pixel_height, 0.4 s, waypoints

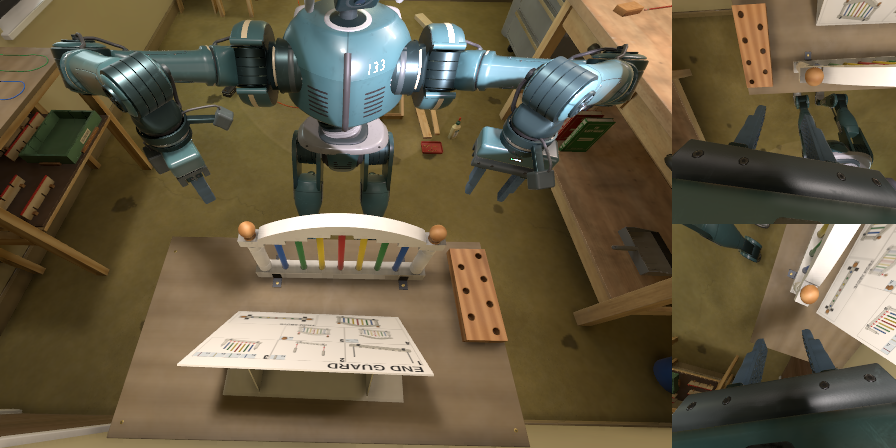R -248 450 341, 0 100 0, 56 0 -83, 48. L 283 451 334, 0 100 -1, -96 1 29, 48. Base. Camera 807, 0 87 50, 100 -1 0

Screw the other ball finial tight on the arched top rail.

done
